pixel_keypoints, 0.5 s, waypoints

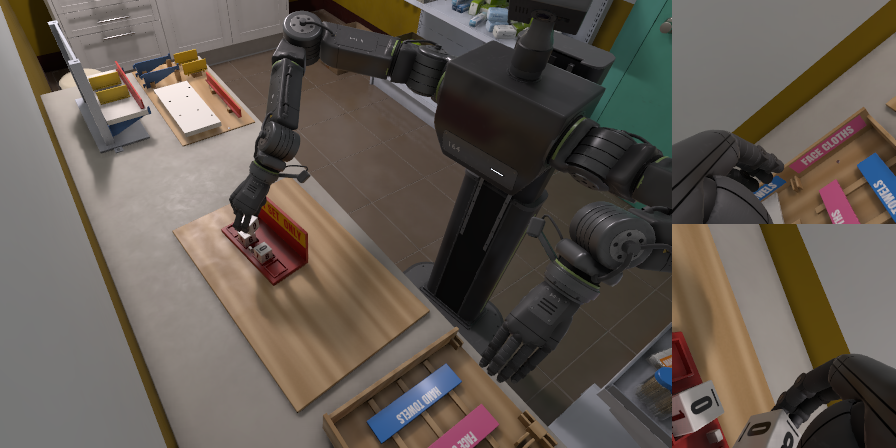R -199 -5 964, -26 56 79, -46 64 -61, 28, tips 13 19 104, 20 59 105, 5 60 105, -8 36 47, -18 35 43. L 246 170 604, -3 67 74, 75 -48 47, 81, tips 13 10 103, 18 -89 104, 3 -90 105, -11 -90 102, -24 -88 86. Base. Camera 828, 3 -67 -74

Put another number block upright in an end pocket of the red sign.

R398452573405488565393498580t501508498i500494499m500497499r499500501l500500500 L702608499688645499649709499 B500500500
